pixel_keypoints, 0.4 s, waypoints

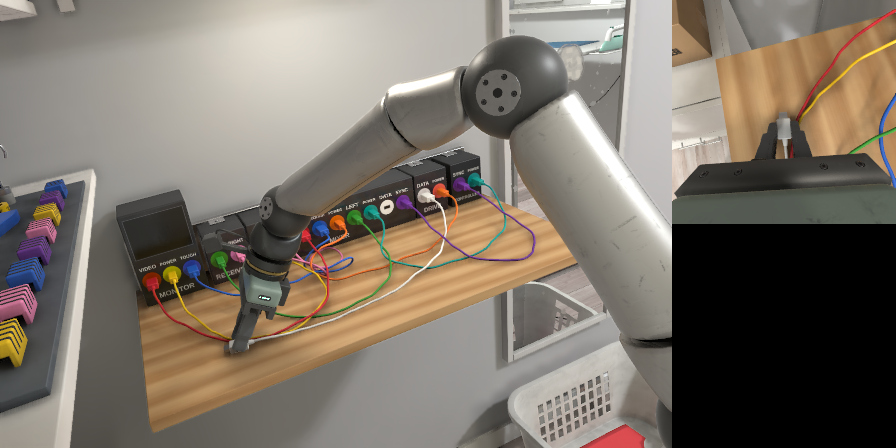R -152 180 801, -35 89 27, -22 -37 90, 19. Base. Camera 482, -15 -90 -40

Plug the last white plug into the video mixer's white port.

R437530494413631512413622491 B500500500
